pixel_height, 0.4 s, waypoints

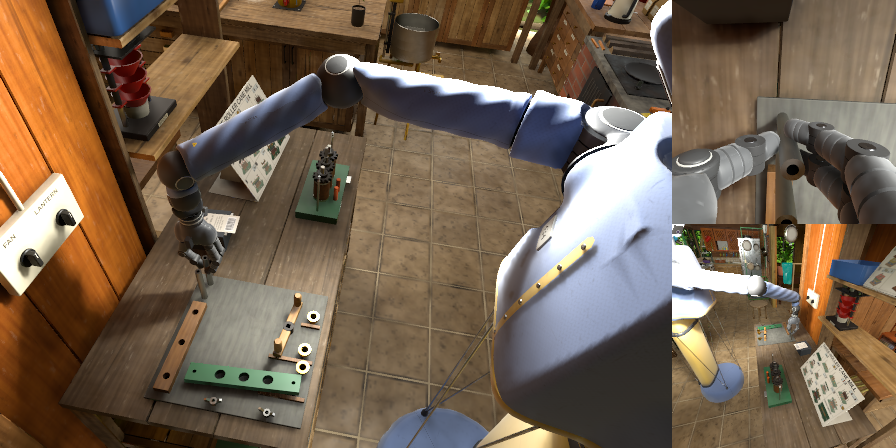R -306 1012 771, 5 100 -2, 98 -5 -17, 3, tips 0 -15 176, 15 9 177, -15 12 177. Base. Camera 1116, 5 73 69, 100 -7 0

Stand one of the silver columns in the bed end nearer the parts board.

R204248164500500500497t500509496i500494497m500494498
